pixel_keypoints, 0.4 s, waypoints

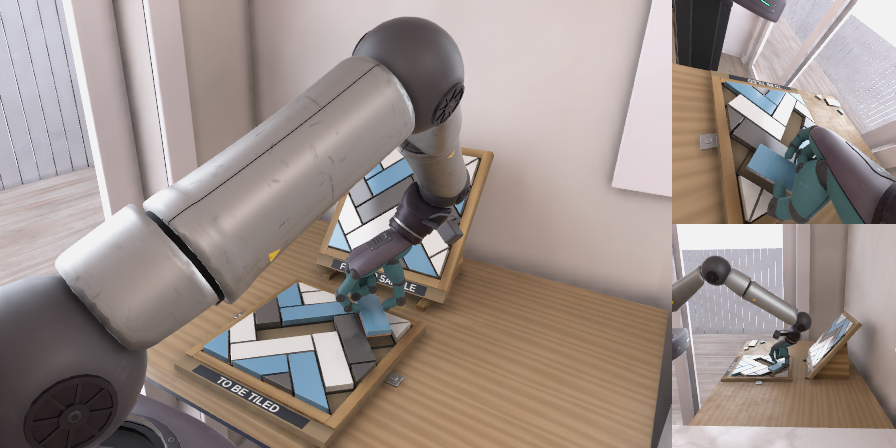R 56 141 826, 0 92 39, -98 8 -17, 21, tips 17 22 107, 17 70 108, 6 45 63, -10 42 56, -22 41 51. Base. Camera 501, 0 -92 -40

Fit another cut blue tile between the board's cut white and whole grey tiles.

R538531499545631497529634499t500509497i501491496m500500500r500500500l500500500 B500500500
